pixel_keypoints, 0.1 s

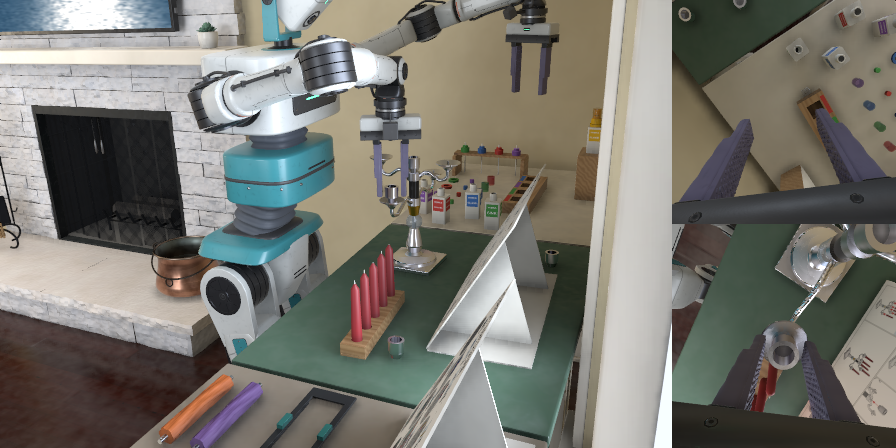R 123 -74 1441, 5 94 34, 100 -1 -10, 41. L 507 -355 1713, 4 94 34, -65 -23 73, 70. Base. Camera 1426, -5 -94 -34

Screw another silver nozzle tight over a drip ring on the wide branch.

R553369500542452491567446509 L693227500 B500500500
